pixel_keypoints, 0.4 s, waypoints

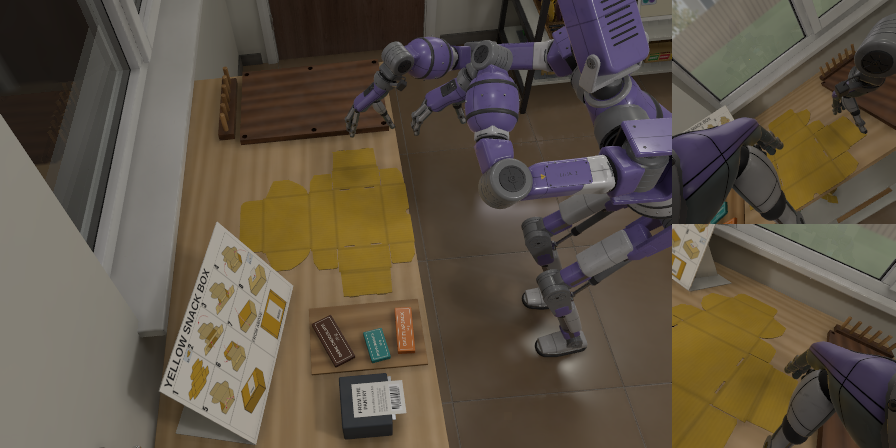R 104 -275 1835, 20 74 65, -98 17 11, 96, tips 15 -12 123, 21 106 124, 4 106 125, -13 107 122. L 258 -254 1584, 7 60 80, 100 -10 -2, 96, tips 15 12 123, 21 -106 124, 4 -106 125, -13 -107 122. Base. Camera 1429, -7 -60 -80

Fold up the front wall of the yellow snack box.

R517312481542354493502362490t500500500 L604292500 B500500500
